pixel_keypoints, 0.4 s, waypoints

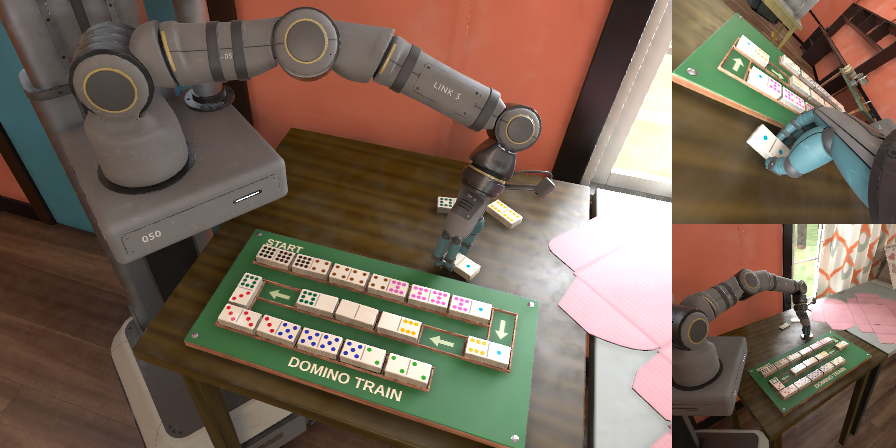R 189 53 818, 2 71 71, -72 50 -48, 24, tips 13 21 105, 18 57 105, 4 58 105. Base. Camera 637, -2 -70 -71

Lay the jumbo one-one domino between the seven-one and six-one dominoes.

R636438458628519459617534466t501515496i499490497m500495499 B500500500
